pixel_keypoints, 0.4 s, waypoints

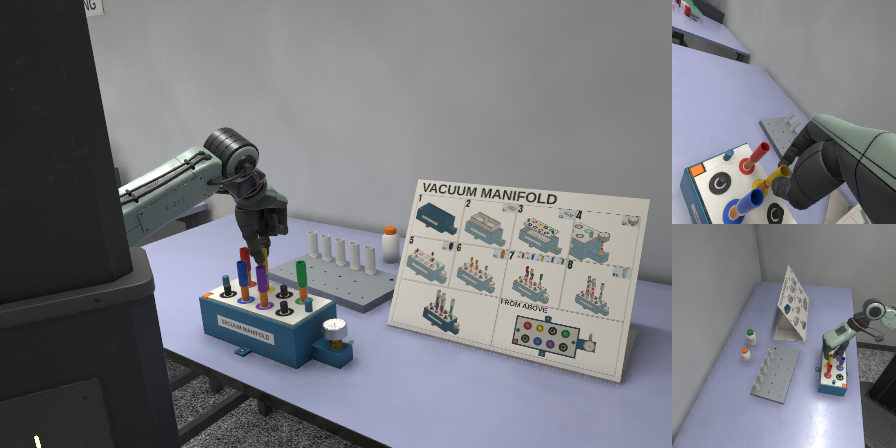R -143 55 1103, 8 92 38, 20 -39 90, 4, tips 19 40 148, 21 72 150, 8 54 76, -13 52 67. Base. Camera 545, -6 -95 -31

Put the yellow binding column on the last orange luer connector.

R418460502425549504428543500t502515495i502485495m500500500r500500500 B500500500
